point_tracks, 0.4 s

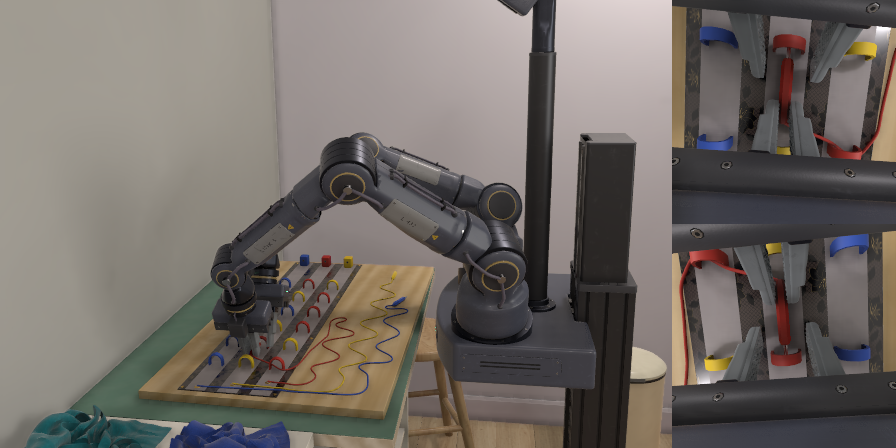R -165 248 1613, -5 99 -12, -97 -3 22, 41. L -175 260 1570, 11 81 58, 97 3 -22, 10. Base. Camera 1478, -3 -97 -25
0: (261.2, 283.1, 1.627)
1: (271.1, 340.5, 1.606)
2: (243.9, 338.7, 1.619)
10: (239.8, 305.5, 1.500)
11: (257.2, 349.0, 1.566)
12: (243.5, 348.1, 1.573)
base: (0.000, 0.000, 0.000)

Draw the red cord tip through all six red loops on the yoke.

0: (267.1, 277.9, 1.667)
1: (276.9, 333.7, 1.646)
2: (250.3, 332.1, 1.659)
10: (246.7, 299.1, 1.540)
11: (261.3, 341.6, 1.608)
12: (252.0, 341.0, 1.612)
